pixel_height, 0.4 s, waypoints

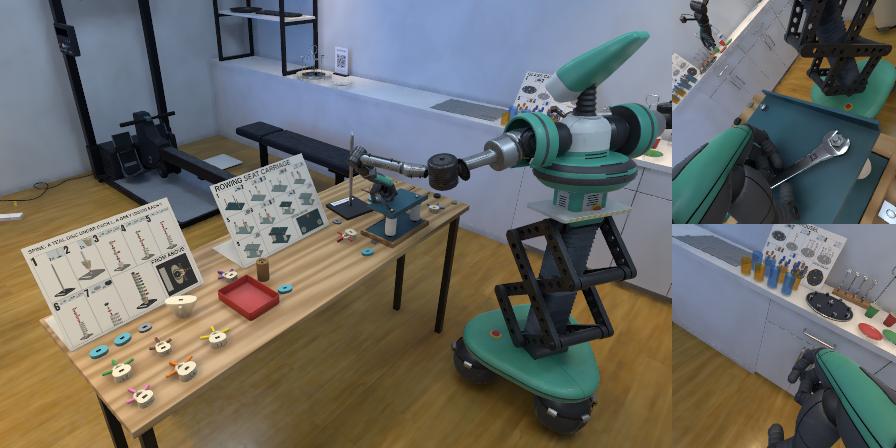R 1025 771 2127, -29 94 19, 54 -1 84, 34, tips 16 13 110, 15 80 110, 6 44 74, -10 40 66, -21 39 60. L 185 822 1612, 1 100 0, -94 1 -34, 9, tips 17 -30 107, 18 -65 107, 7 -43 74, -10 -40 66, -21 -39 60. Base. Camera 940, 0 49 87, 100 -1 0

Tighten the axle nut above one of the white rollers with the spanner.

R552144169500500500501t500500500i500500500m500500500r500500499l500500499 L383204116500501500501t500501500i500500500m500500499r500499499l500500500 B500500500
